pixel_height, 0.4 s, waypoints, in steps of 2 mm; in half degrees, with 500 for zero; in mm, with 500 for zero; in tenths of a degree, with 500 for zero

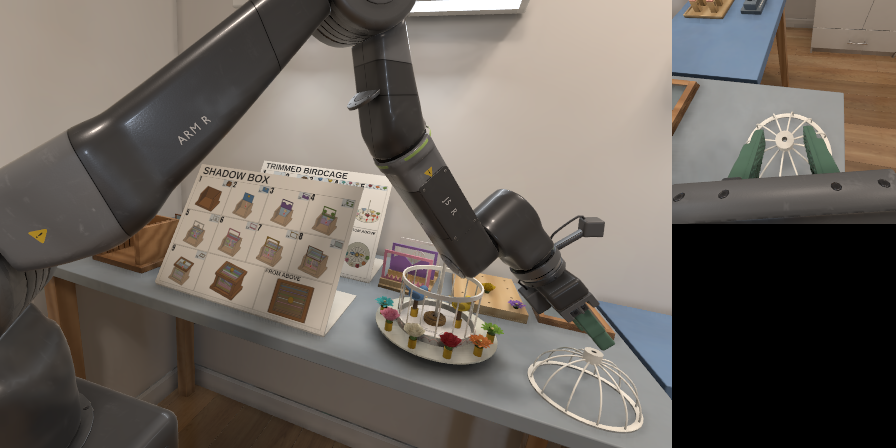R 413 250 455, 73 68 -9, -13 0 -99, 42. Base. Camera 1162, 2 25 97, 100 -9 0

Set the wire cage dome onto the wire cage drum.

R593347441500499500500 B500500500
